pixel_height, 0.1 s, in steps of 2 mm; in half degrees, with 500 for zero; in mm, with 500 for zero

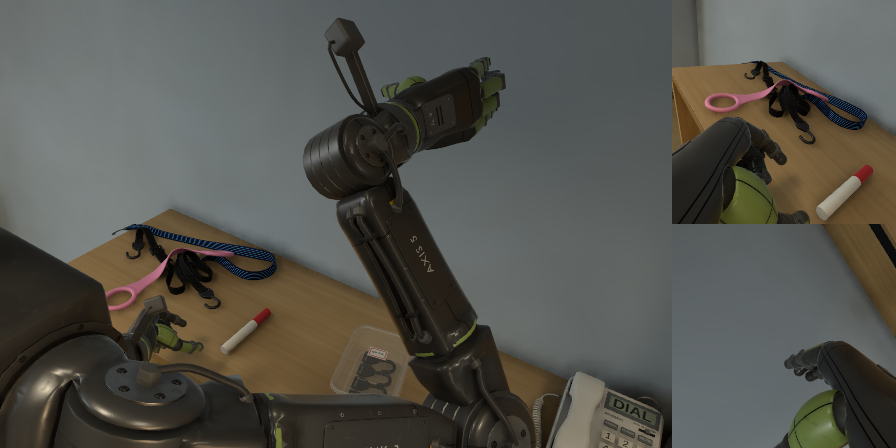R 132 181 630, 7 13 99, 95 -30 -3, 96, tips 15 -12 123, 21 106 124, 4 106 125, -13 107 122, -28 104 102. L -225 679 694, 59 64 49, 61 4 -79, 33, tips 15 -13 124, 15 -80 126, 6 -44 74, -10 -40 66, -21 -39 60. Camera 1535, 3 53 85, 100 -6 0

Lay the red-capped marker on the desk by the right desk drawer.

R436079677500500500500 L193333425500499500501t500500500i500500500m500500500r500500499l501500499
